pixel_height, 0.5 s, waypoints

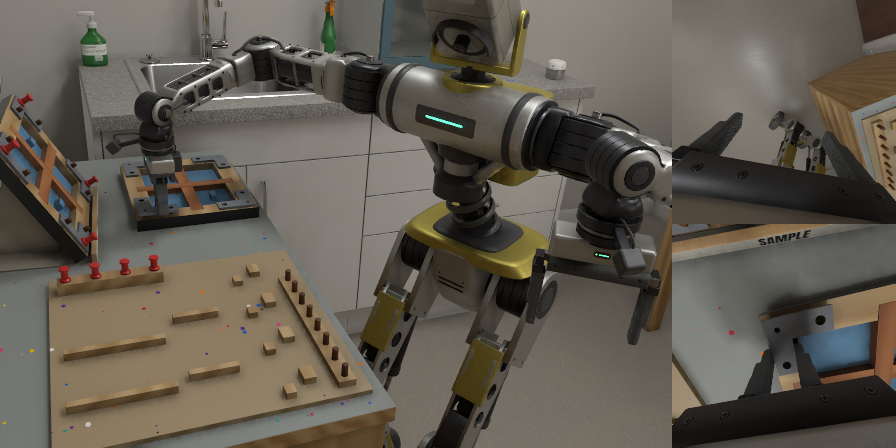R -332 625 1301, 0 100 0, -37 0 93, 29. L 329 467 700, 0 100 0, -96 0 30, 110. Base. Camera 671, 2 45 89, 100 -6 0

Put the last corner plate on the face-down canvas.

R161207039500500500513 L581321204 B500500500
